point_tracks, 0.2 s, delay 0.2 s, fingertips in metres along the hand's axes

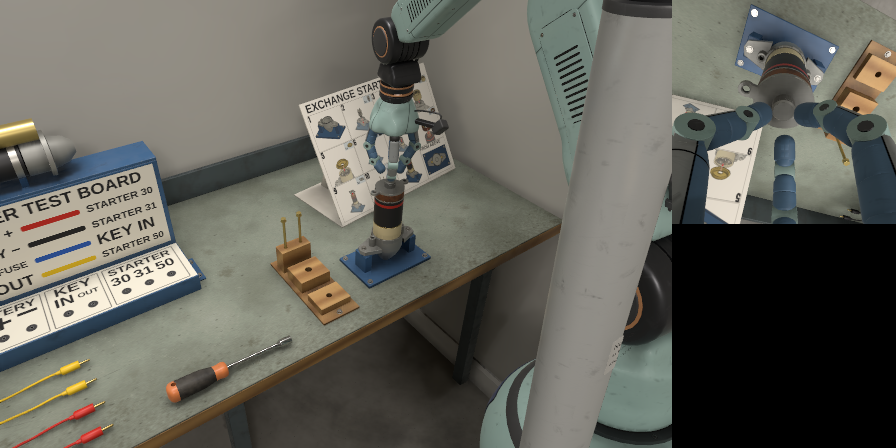R 107 -106 1015, 0 79 61, -89 28 -36, 22, tips 0 -19 146, 16 9 146, -17 10 146. Base. Camera 744, -1 -81 -59
0: (393.9, 111.3, 0.942)
1: (399.1, 165.8, 1.022)
2: (380.6, 171.0, 1.007)
3 thumb: (0.000, -0.019, 0.146)
4 index: (0.016, 0.009, 0.146)
5 middle: (-0.017, 0.010, 0.146)
base: (0.000, 0.000, 0.000)

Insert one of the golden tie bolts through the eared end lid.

0: (383.5, 109.2, 0.915)
1: (384.6, 159.8, 1.009)
2: (363.2, 164.4, 0.994)
3 thumb: (0.000, -0.021, 0.146)
4 index: (0.018, 0.011, 0.146)
5 middle: (-0.017, 0.011, 0.146)
